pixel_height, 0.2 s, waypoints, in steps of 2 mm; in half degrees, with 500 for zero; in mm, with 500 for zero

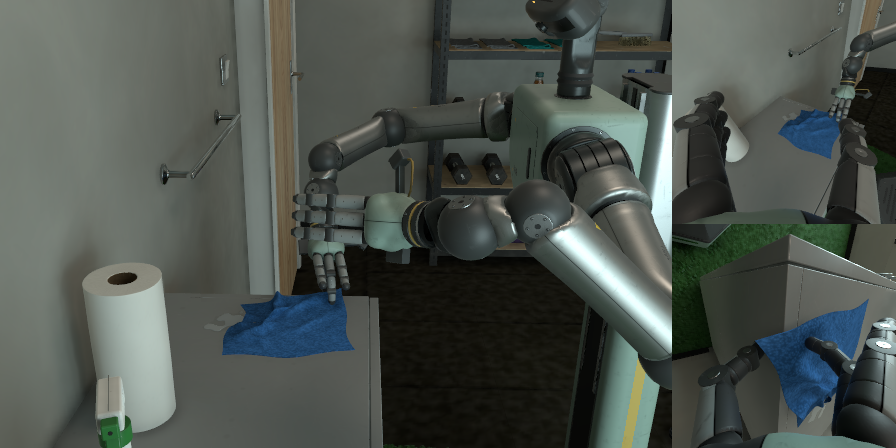R -15 669 1266, 8 78 -62, 10 -62 -78, 43, tips 0 -28 145, 23 98 133, 0 32 146, -23 103 129. L 9 355 922, -64 23 73, 76 27 59, 126, tips 0 76 145, 23 -74 147, 0 -74 147, -23 -74 147. Camera 1527, 0 37 93, 100 0 0

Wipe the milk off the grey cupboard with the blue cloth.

R329298429501500500483t500503500i500504496m500495501r500500501 L342217586500500500500
